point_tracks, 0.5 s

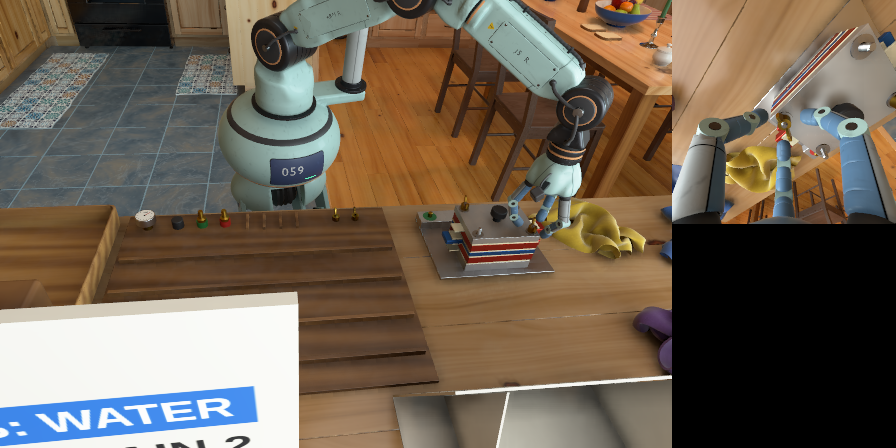R 393 -3 918, -5 77 64, -34 -61 71, 42, tips 0 -29 147, 25 15 146, -25 14 147. Base. Camera 681, 5 -77 -63
0: (555.7, 170.0, 0.842)
1: (544.9, 231.1, 0.896)
2: (524.4, 211.9, 0.940)
3: (0.000, -0.029, 0.147)
4: (0.025, 0.015, 0.146)
5: (-0.025, 0.014, 0.147)
base: (0.000, 0.000, 0.000)

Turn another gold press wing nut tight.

0: (554.0, 173.6, 0.847)
1: (542.4, 233.1, 0.903)
2: (524.2, 215.9, 0.943)
3: (0.000, -0.023, 0.147)
4: (0.021, 0.013, 0.147)
5: (-0.020, 0.012, 0.147)
